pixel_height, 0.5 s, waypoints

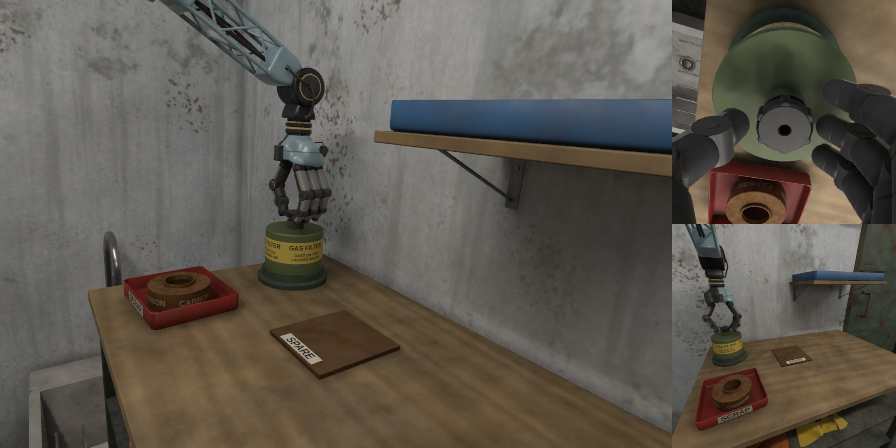R -84 211 965, 0 100 0, 75 0 -66, 53, tips 0 -40 175, 30 36 178, 0 36 178, -30 36 178. Camera 379, 2 24 97, 100 -6 0

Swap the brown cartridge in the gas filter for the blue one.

R294209168500500500486t500507500i500492500m500494500r500491500
